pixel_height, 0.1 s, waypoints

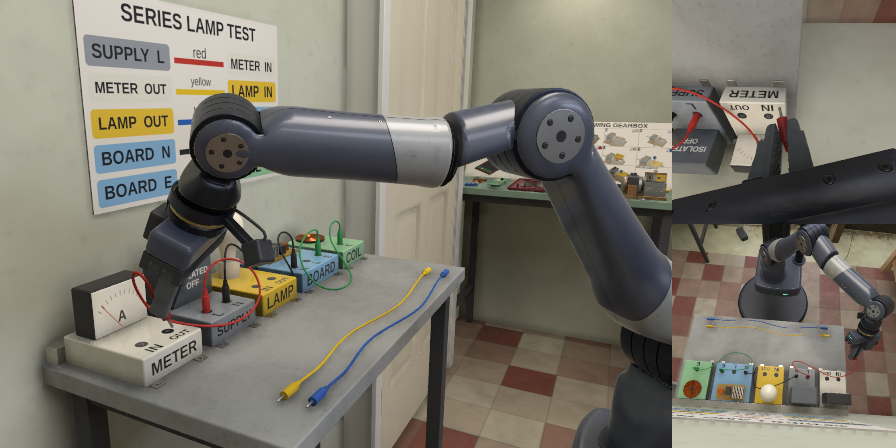R -198 231 601, -41 87 26, -22 18 -96, 11. Base. Camera 356, 0 22 98, 100 0 0

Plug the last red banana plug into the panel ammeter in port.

R127310125498510520489 B500500500
